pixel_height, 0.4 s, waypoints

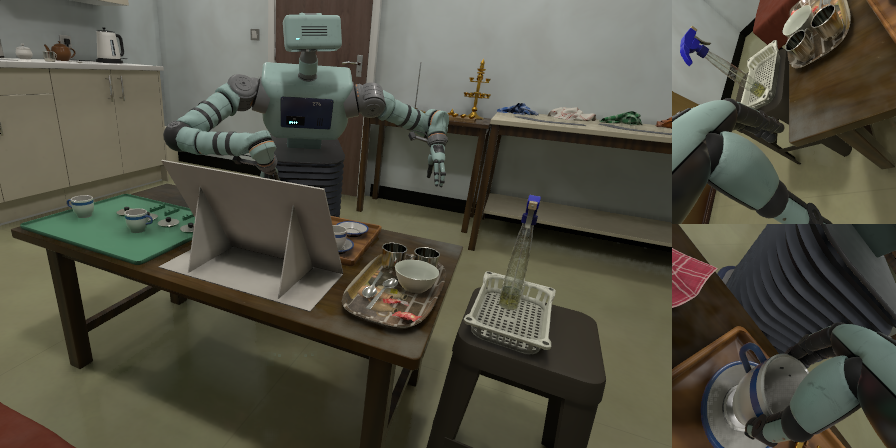R -194 405 1295, 0 100 0, 26 0 97, 52, tips 13 8 105, 17 72 105, 3 73 105. L 345 332 1325, 0 100 0, -10 0 100, 81, tips 13 11 103, 18 -89 104, 3 -89 105. Base. Camera 497, 2 36 93, 100 -6 0

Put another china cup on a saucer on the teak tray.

R272192091500483500486t499508499i500495500m500497500 L433178165500500500500t500499500i500501500m500500500 B500500500
